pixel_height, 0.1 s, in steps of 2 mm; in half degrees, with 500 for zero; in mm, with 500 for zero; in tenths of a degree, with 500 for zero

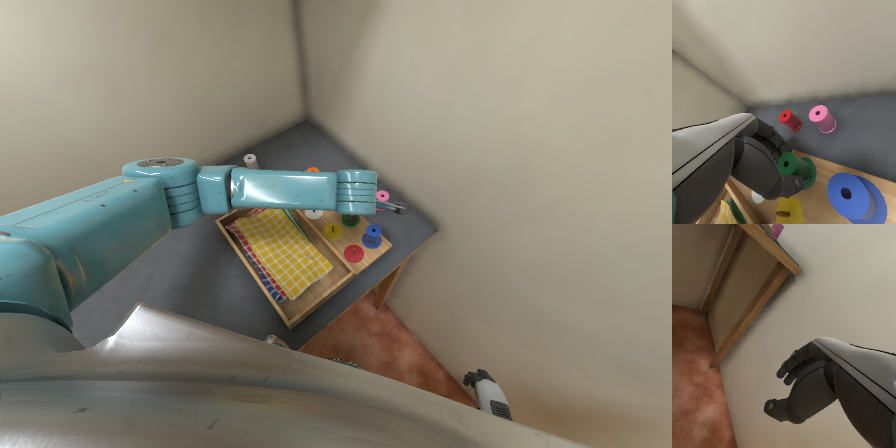R 296 703 -9, 3 100 9, 28 -10 96, 34, tips 15 22 125, 21 71 125, 4 71 126. L 39 529 372, 0 100 0, 8 0 -100, 33, tips 15 -22 125, 22 -70 125, 4 -69 126. Base. Camera 1366, 0 85 53, 100 0 0

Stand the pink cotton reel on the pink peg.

R469395331500500500499t500500500i500500500m500500500 L351208419500500500513t500505499i500493500m500492499 B500500500
